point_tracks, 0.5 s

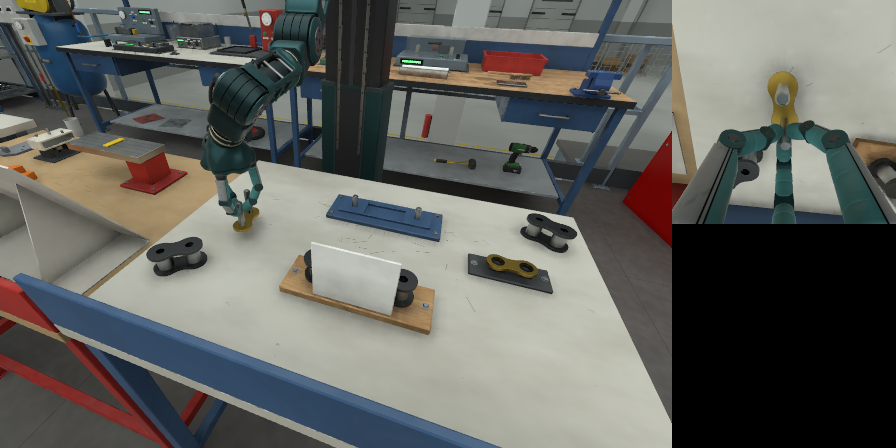R -204 -37 639, -2 79 61, 78 39 -49, 7, tips 0 -10 151, 10 6 151, -12 7 152. Base. Camera 441, 2 -79 -61
0: (226.5, 151.8, 0.566)
1: (234.0, 203.0, 0.646)
2: (241.9, 207.6, 0.633)
3: (0.000, -0.010, 0.151)
4: (0.010, 0.006, 0.151)
5: (-0.012, 0.007, 0.152)
base: (0.000, 0.000, 0.000)

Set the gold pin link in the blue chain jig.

0: (266.9, 150.5, 0.557)
1: (262.2, 201.1, 0.640)
2: (285.8, 207.6, 0.623)
3: (0.000, 0.020, 0.130)
4: (-0.026, -0.015, 0.117)
5: (0.026, -0.015, 0.115)
